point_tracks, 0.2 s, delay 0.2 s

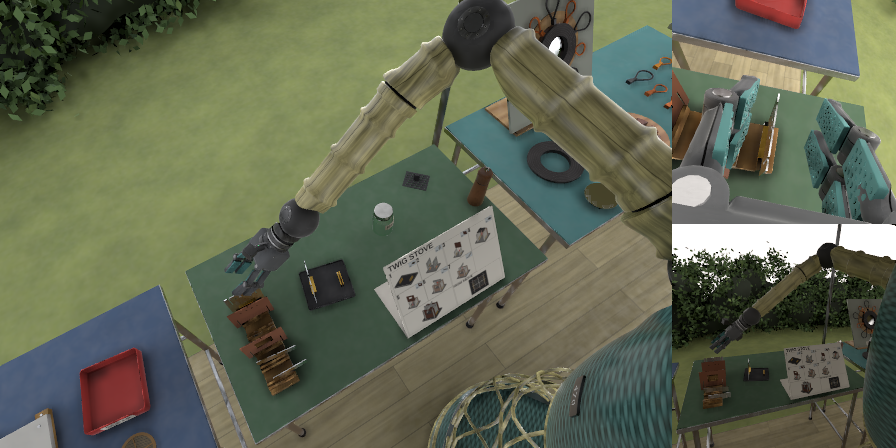R -229 132 964, -65 63 42, -41 -76 50, 52. Base. Camera 1042, -7 -53 -85
0: (268.7, 247.6, 0.913)
1: (244.2, 290.4, 0.946)
2: (235.5, 265.6, 0.982)
base: (0.000, 0.000, 0.000)

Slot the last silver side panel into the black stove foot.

0: (268.3, 247.1, 0.924)
1: (245.6, 291.1, 0.954)
2: (235.2, 267.3, 0.989)
